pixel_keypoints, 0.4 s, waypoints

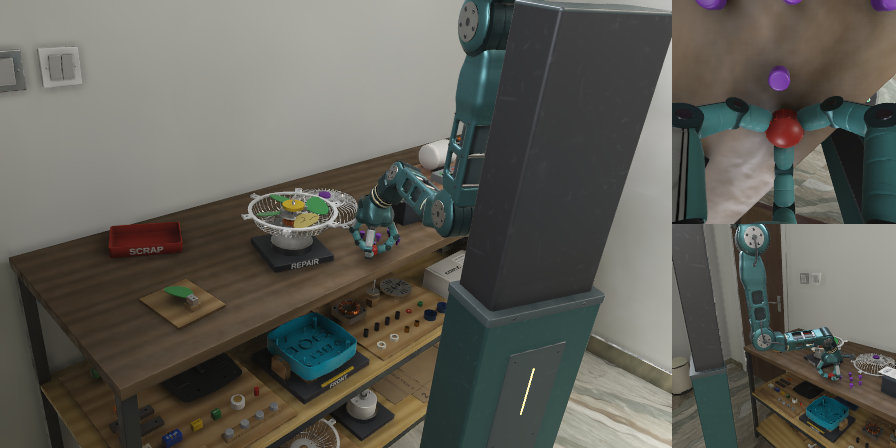R 89 76 1457, -7 90 43, 73 34 -59, 24, tips 0 -20 135, 18 10 136, -17 10 135. Base. Camera 1530, 7 -90 -44

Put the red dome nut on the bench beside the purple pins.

R538485503529545500537551506t500503498i493493495m506495496 B500500500
